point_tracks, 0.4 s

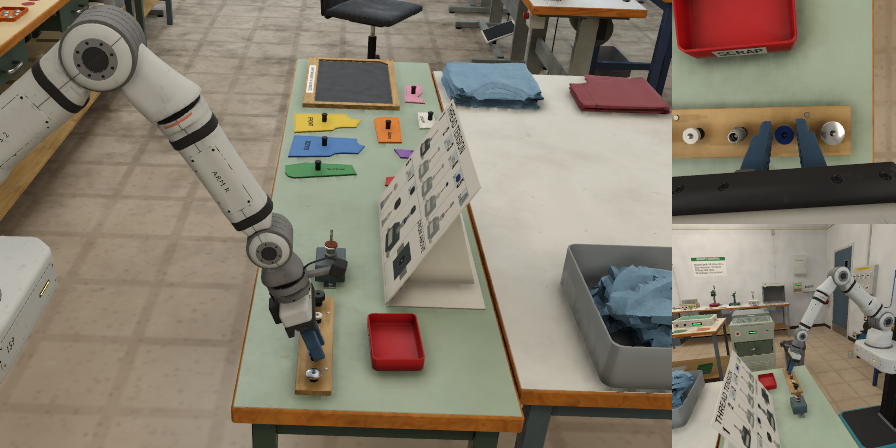R -32 207 1305, 31 81 49, 4 50 -86, 25. Base. Camera 877, 3 -86 -50
0: (291.9, 290.7, 1.246)
1: (315.8, 337.0, 1.324)
2: (316.4, 353.9, 1.285)
base: (0.000, 0.000, 0.000)

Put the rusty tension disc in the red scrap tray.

0: (291.5, 284.9, 1.241)
1: (315.5, 330.2, 1.323)
2: (316.2, 350.1, 1.277)
